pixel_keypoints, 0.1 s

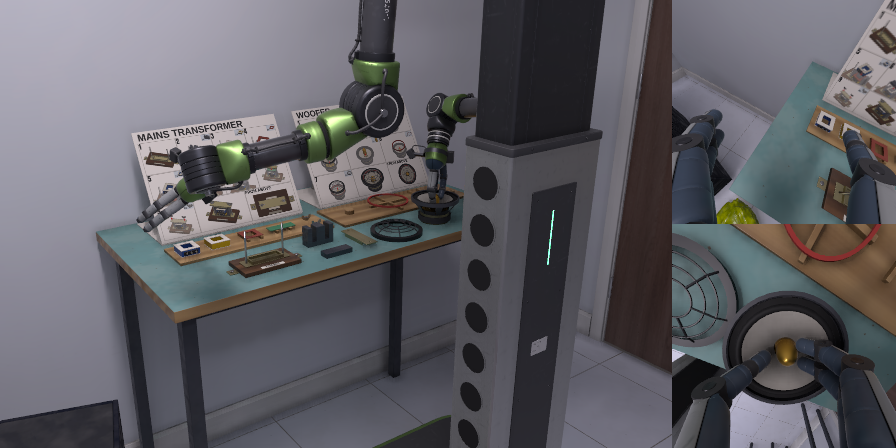R 271 -76 1873, 2 91 42, 36 -40 84, 27, tips 0 -23 146, 12 21 147, -12 22 147. L -343 -33 1432, -63 41 66, 53 -40 75, 126, tips 0 75 145, 12 -74 147, -12 -74 147. Base. Camera 659, -1 -94 -35

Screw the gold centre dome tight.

R601395500600461502595454499t500500500i500500500m500500500 L365436500360456500311495500 B500500500
